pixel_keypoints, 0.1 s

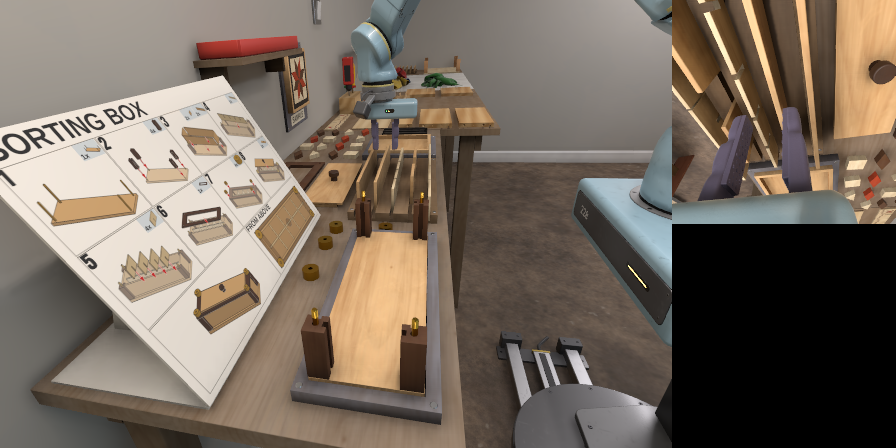R 91 -171 783, 7 89 45, -98 -3 21, 28. Base. Camera 297, -7 -89 -46

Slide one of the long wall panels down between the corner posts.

R540295506553383505530384506 B500500500
